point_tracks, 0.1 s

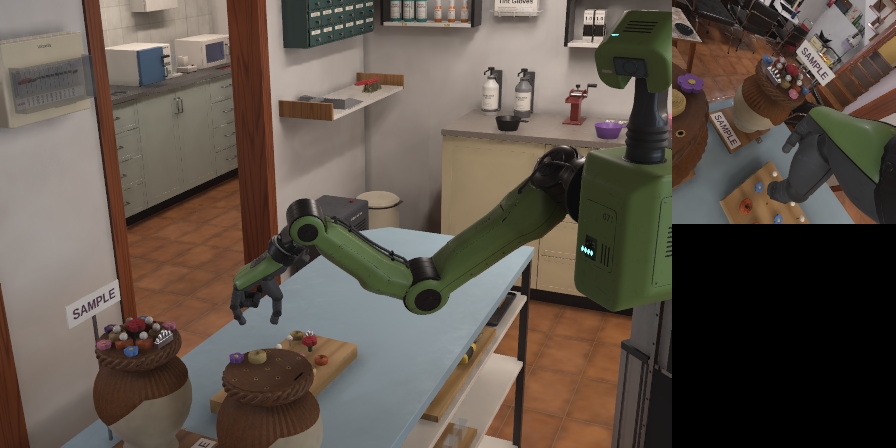R -150 180 1535, 5 90 43, -100 3 7, 29, tips 15 16 124, 15 77 125, 7 44 74, -10 40 66. Base. Camera 1734, -3 -94 -33
0: (250.6, 262.2, 1.483)
1: (269.5, 317.1, 1.533)
2: (244.2, 317.6, 1.537)
3: (0.015, 0.016, 0.124)
4: (0.015, 0.077, 0.125)
5: (0.007, 0.044, 0.074)
6: (-0.010, 0.040, 0.066)
base: (0.000, 0.000, 0.000)

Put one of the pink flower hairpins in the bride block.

0: (253.9, 270.7, 1.552)
1: (272.4, 325.8, 1.591)
2: (249.7, 323.7, 1.606)
4: (0.015, 0.078, 0.125)
5: (0.007, 0.044, 0.073)
